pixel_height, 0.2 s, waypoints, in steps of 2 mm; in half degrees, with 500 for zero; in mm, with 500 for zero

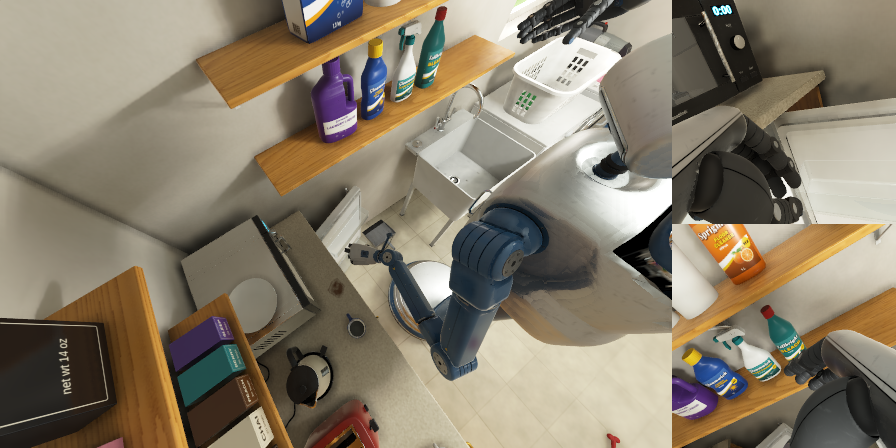R 543 372 749, -81 51 -28, -18 25 95, 136, tips 21 -16 175, 30 149 177, 6 149 178, -18 150 173, -40 147 146. L -11 1218 439, -23 91 36, 96 27 -7, 9, tips 22 -51 177, 34 -81 178, 9 -81 178, -14 -57 93, -31 -55 85. Camera 2054, -9 89 44, 100 10 0

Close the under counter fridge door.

R545030841500500500500t500500500i500500500m500500500r500500500l500500500 L348240426486510499499t500500499i500500500r500500500l500500500
